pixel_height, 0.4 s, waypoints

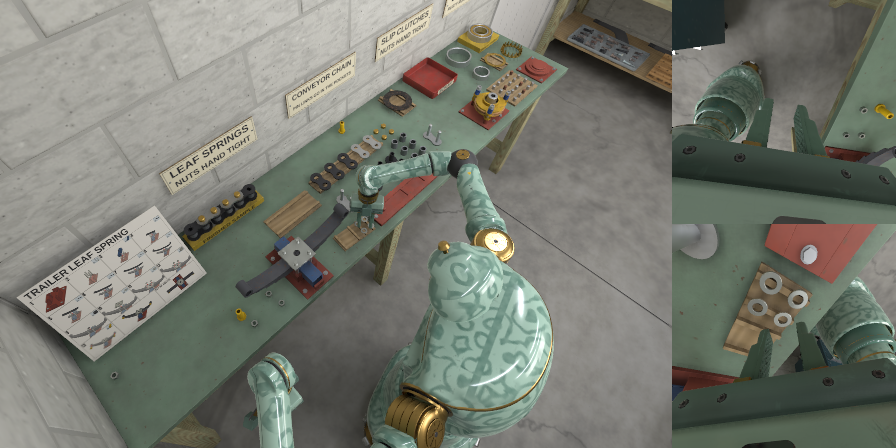R 106 1213 754, -3 97 -25, 99 0 -10, 30. L -123 1023 154, 0 100 0, -68 0 73, 27. Base. Camera 1268, 0 85 53, 100 0 0

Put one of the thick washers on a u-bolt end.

R363228026501490500500 L283394245 B500500500
